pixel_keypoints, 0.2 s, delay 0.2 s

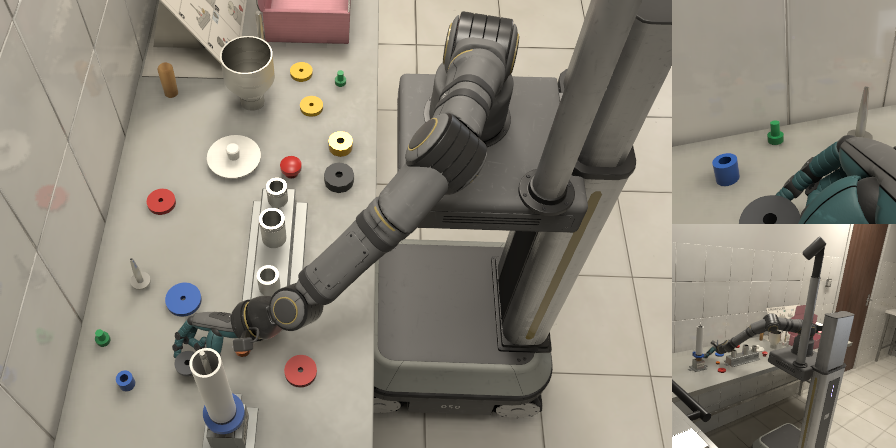R -232 216 1261, -48 82 30, -74 -56 37, 22, tips 13 14 104, 13 61 105, 5 37 57. Base. Camera 1214, 0 -54 -84

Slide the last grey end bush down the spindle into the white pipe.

R379571431352681434339665429t501511498i501490497m500500497 B500500500
